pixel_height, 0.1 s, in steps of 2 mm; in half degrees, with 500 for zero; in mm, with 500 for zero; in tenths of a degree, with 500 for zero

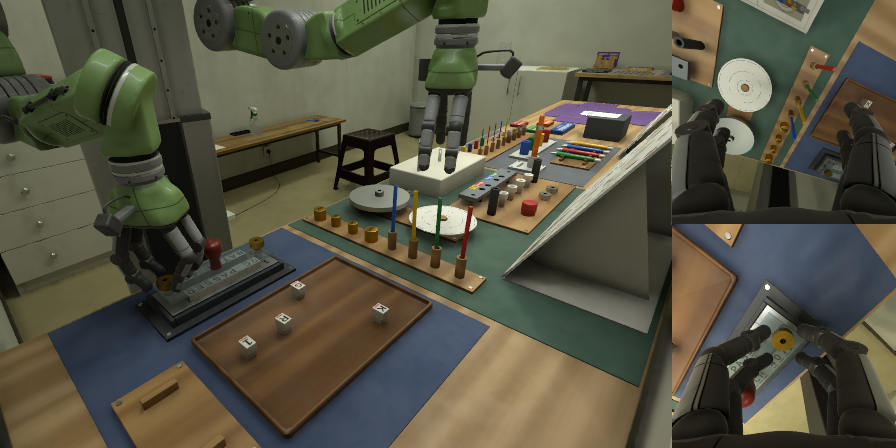R -254 310 459, -1 100 0, -100 -1 7, 28, tips 18 -22 147, 18 22 147, -18 21 146, -18 -21 146. L 169 177 600, 0 100 0, -39 0 -92, 126, tips 18 74 147, 18 -74 147, -18 -74 147, -18 74 147. Base. Camera 1172, -1 45 89, 100 3 0

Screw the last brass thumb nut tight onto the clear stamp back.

R163274431500439500499t500501500i500500500m500500500r500501500 L444148498500500500500 B500500500
